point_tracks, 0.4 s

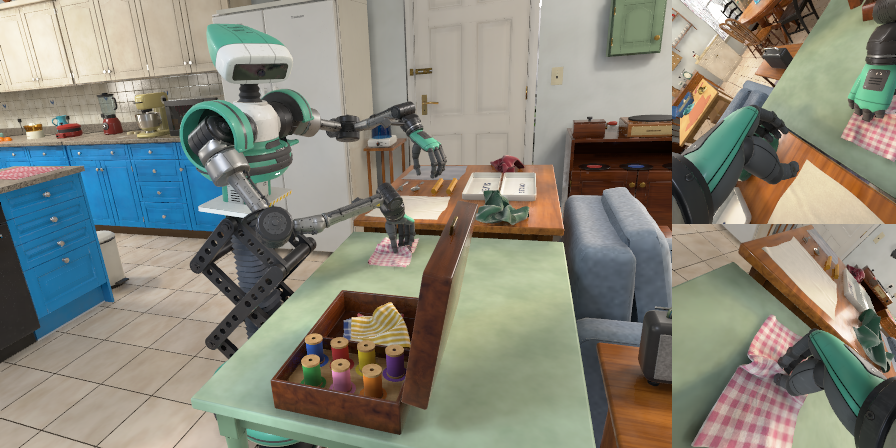R 187 73 1454, 9 94 31, 34 -33 88, 0, tips 14 36 125, 21 50 125, 4 51 126, -13 47 122, -28 49 109. L 294 -168 1531, 9 94 32, -63 -20 75, 48, tips 15 -16 124, 21 -78 125, 4 -78 125, -13 -79 122, -27 -80 109. Base. Camera 564, -9 -94 -32
0: (393.1, 209.7, 1.416)
1: (394.5, 247.8, 1.445)
2: (395.9, 245.4, 1.463)
3: (0.014, 0.036, 0.125)
4: (0.021, 0.050, 0.125)
5: (0.004, 0.051, 0.126)
6: (-0.013, 0.047, 0.122)
7: (-0.028, 0.049, 0.109)
10: (424.2, 134.8, 1.492)
11: (417.2, 170.4, 1.556)
12: (433.2, 172.8, 1.505)
13: (0.015, -0.016, 0.124)
14: (0.021, -0.078, 0.125)
15: (0.004, -0.078, 0.125)
16: (-0.013, -0.079, 0.122)
17: (-0.027, -0.080, 0.109)
base: (0.000, 0.000, 0.000)

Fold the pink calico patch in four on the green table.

0: (393.2, 209.9, 1.416)
1: (394.4, 247.9, 1.445)
2: (395.9, 245.5, 1.463)
3: (0.016, 0.050, 0.121)
4: (0.021, 0.044, 0.123)
5: (0.004, 0.047, 0.124)
10: (424.3, 134.8, 1.492)
11: (417.3, 170.5, 1.556)
12: (433.4, 172.9, 1.505)
13: (0.015, -0.015, 0.124)
17: (-0.027, -0.081, 0.109)
